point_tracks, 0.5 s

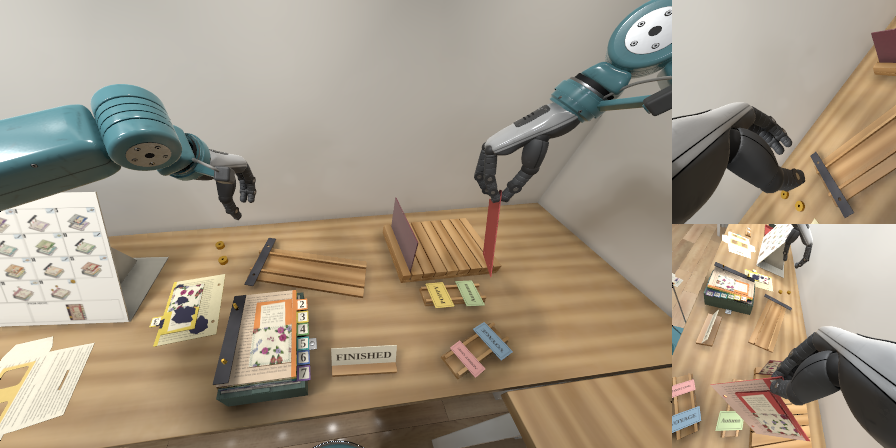R 280 -51 406, 11 85 51, -89 -14 42, 0, tips 15 41 124, 20 52 125, 4 53 125. L -186 -38 474, 1 71 71, -15 70 -70, 35, tips 15 -22 125, 22 -72 125, 4 -72 126. Base. Head -7 44. Camera 551, 0 -72 -69
0: (519.8, 117.1, 0.344)
1: (506.6, 193.7, 0.402)
2: (492.6, 192.6, 0.410)
3: (0.015, 0.041, 0.124)
4: (0.020, 0.052, 0.125)
5: (0.004, 0.053, 0.125)
10: (220.3, 147.5, 0.389)
11: (235.2, 212.9, 0.455)
12: (246.9, 195.2, 0.493)
13: (0.015, -0.022, 0.125)
14: (0.022, -0.072, 0.125)
15: (0.004, -0.072, 0.126)
base: (0.000, 0.000, 0.000)
head: (-0.126, 0.763)

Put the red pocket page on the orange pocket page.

0: (476.3, 117.2, 0.358)
1: (476.3, 197.6, 0.361)
2: (462.5, 197.4, 0.377)
3: (0.016, 0.052, 0.119)
4: (0.020, 0.046, 0.122)
5: (0.005, 0.049, 0.124)
10: (233.5, 153.5, 0.445)
11: (252.4, 209.9, 0.513)
12: (245.9, 195.7, 0.547)
13: (0.015, -0.021, 0.125)
